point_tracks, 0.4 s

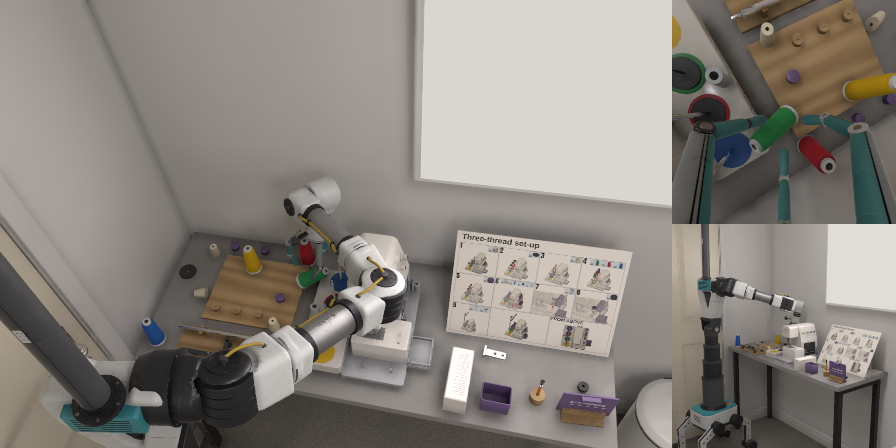R -78 120 1773, -15 67 72, -31 -73 61, 60, tips 0 -37 200, 32 19 199, -31 19 200. Base. Camera 2281, -9 -63 -77
0: (313.1, 237.4, 1.686)
1: (312.0, 275.6, 1.748)
2: (304.0, 254.2, 1.797)
3: (0.000, -0.037, 0.200)
4: (0.032, 0.019, 0.199)
5: (-0.031, 0.019, 0.200)
base: (0.000, 0.000, 0.000)

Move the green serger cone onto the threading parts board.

0: (313.3, 245.1, 1.706)
1: (312.2, 282.6, 1.769)
2: (304.4, 261.2, 1.818)
3: (0.000, -0.037, 0.199)
4: (0.031, 0.018, 0.200)
5: (-0.031, 0.018, 0.200)
